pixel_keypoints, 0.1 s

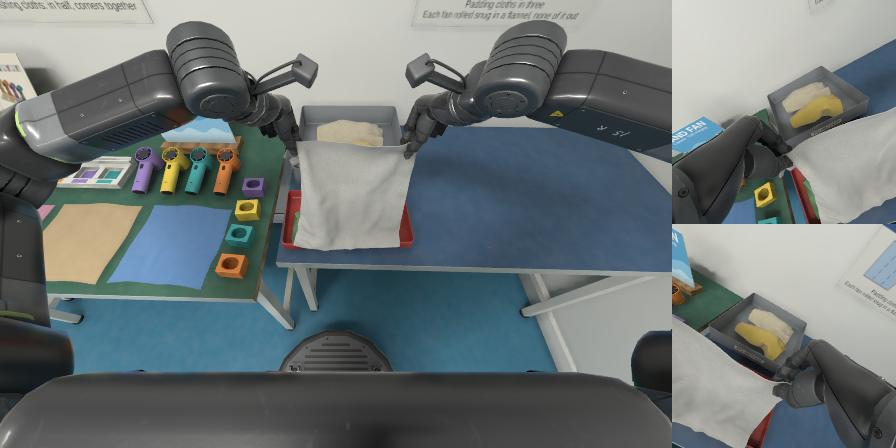R 146 -153 479, -21 53 82, -1 -84 54, 0, tips 16 36 126, 24 48 125, 7 49 127, -10 43 56, -22 42 51. L -85 -153 479, 21 53 82, 1 84 -54, 0, tips 15 -44 125, 25 -48 125, 6 -49 125, -10 -43 56, -22 -42 51. Base. Head 0 55. Camera 1378, 0 -54 -84

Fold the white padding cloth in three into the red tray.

R605297506572390505570380505t505543477i494483491m496480486r500500500l500500500 L431298506457390505458380505t506461477i492518491m498517489r500500500l500500500 B500500500 E500499
